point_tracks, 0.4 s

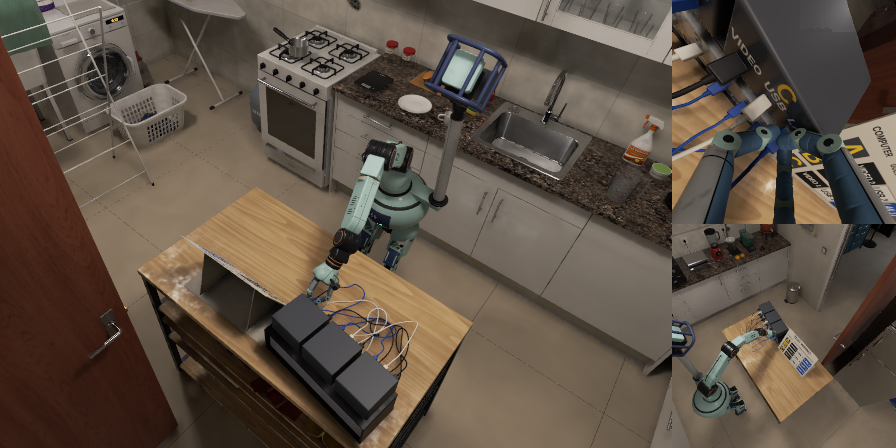R -89 270 1691, -51 84 19, -86 -52 -1, 3, tips 0 -14 145, 0 0 138, -13 8 145. Base. Camera 1574, 6 -69 -72
0: (326.8, 271.4, 1.668)
1: (312.6, 300.9, 1.691)
2: (306.9, 297.5, 1.691)
3: (0.000, -0.014, 0.145)
4: (0.000, 0.000, 0.138)
5: (-0.013, 0.008, 0.145)
base: (0.000, 0.000, 0.000)

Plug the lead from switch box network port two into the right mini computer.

0: (326.1, 271.6, 1.667)
1: (311.4, 300.9, 1.690)
2: (306.6, 298.0, 1.690)
3: (0.000, 0.000, 0.138)
4: (-0.004, -0.003, 0.136)
5: (0.005, -0.004, 0.134)
